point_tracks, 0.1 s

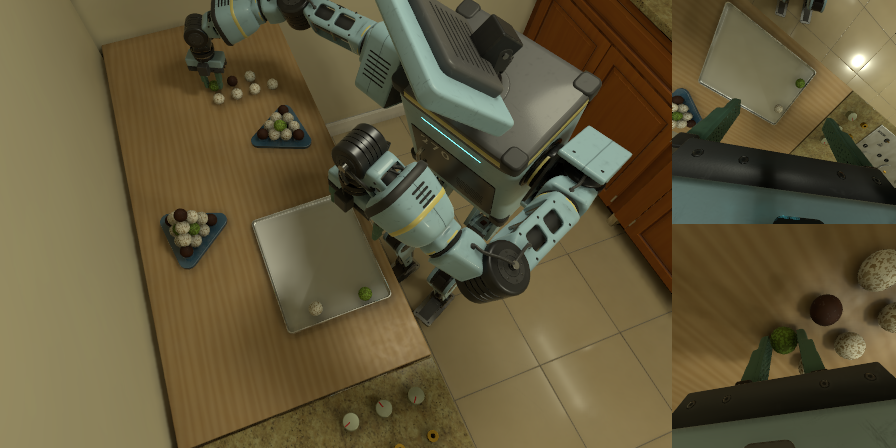R -399 -456 1525, 0 47 88, 99 9 -5, 34. L 40 -19 947, 1 47 88, 68 65 -35, 110. Base. Camera 1151, -1 -47 -88
0: (203.4, 54.1, 1.419)
1: (204.6, 82.4, 1.527)
2: (220.8, 83.7, 1.524)
10: (356.8, 180.7, 0.841)
11: (377.6, 234.6, 0.924)
12: (333.2, 193.5, 0.970)
base: (0.000, 0.000, 0.000)

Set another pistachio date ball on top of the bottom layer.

0: (203.4, 53.8, 1.419)
1: (204.9, 82.2, 1.526)
2: (220.4, 83.4, 1.523)
10: (356.8, 180.7, 0.841)
11: (377.7, 234.6, 0.924)
12: (333.2, 193.5, 0.970)
